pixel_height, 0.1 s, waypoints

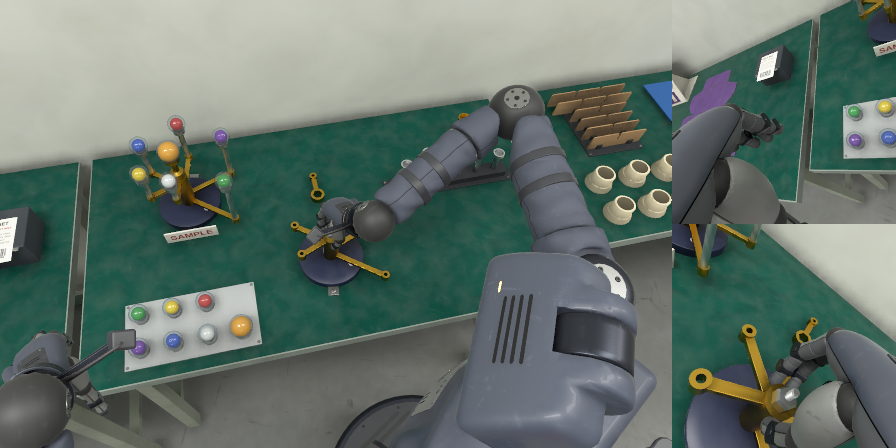R -6 906 538, -12 99 -4, -38 -1 92, 29, tips 15 24 124, 25 66 125, 6 68 125, -10 42 56, -22 42 51. L -355 697 185, 0 100 0, 67 0 -74, 96, tips 15 12 123, 21 -106 124, 4 -106 125, -13 -107 122, -28 -104 102. Base. Camera 1008, 1 85 53, 100 -1 0

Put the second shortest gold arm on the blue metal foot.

R329235102500500500517t500492500i499510500m500509500r500499504l500499503 L080374311 B501500500
